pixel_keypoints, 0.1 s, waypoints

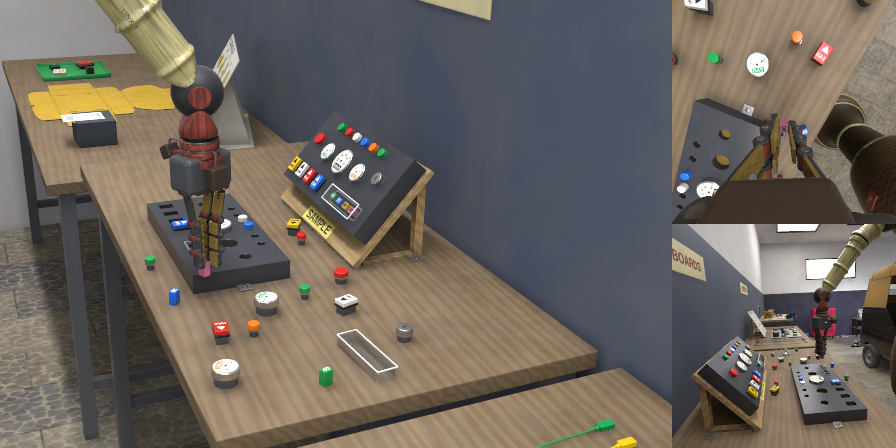R -220 52 1435, -2 93 37, -64 28 -72, 12. Camera 1545, 2 -92 -38

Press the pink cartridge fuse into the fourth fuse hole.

R367431531375527527364530536
